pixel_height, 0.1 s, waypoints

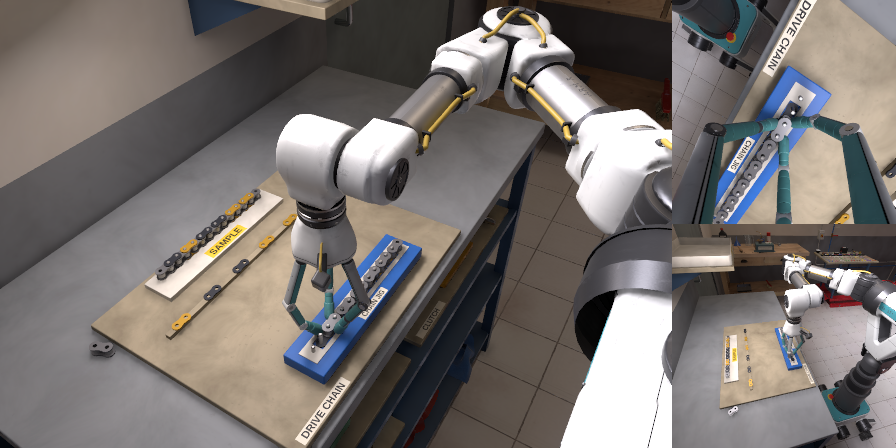R -29 646 534, 0 100 0, -86 1 51, 18, tips 0 -14 200, 14 8 200, -14 8 200. Base. Camera 694, -2 65 76, 100 3 0

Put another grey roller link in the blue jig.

R328322047501499501503t500498500i502501500m498501500 B500500500
